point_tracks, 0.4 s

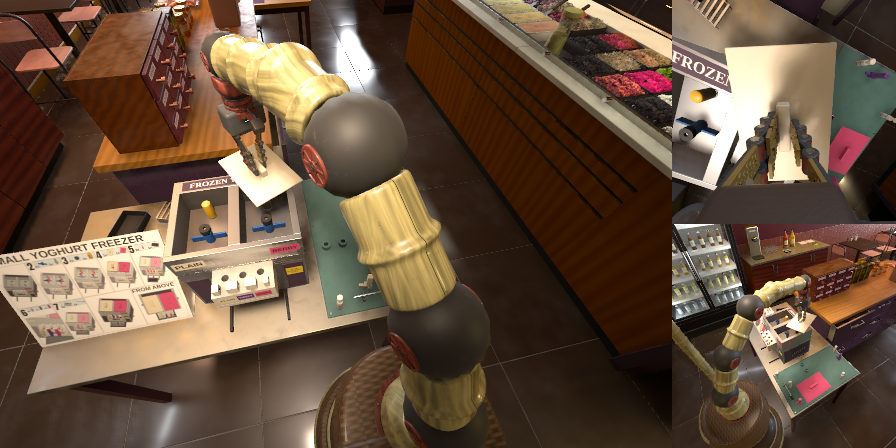R -213 -163 780, 0 58 82, 77 -52 37, 17. Base. Camera 887, 0 -58 -81
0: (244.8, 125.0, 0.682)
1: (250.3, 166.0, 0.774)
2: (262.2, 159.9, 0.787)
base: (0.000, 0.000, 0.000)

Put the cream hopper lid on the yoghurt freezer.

0: (204.7, 144.7, 0.638)
1: (218.0, 183.7, 0.733)
2: (226.0, 181.2, 0.738)
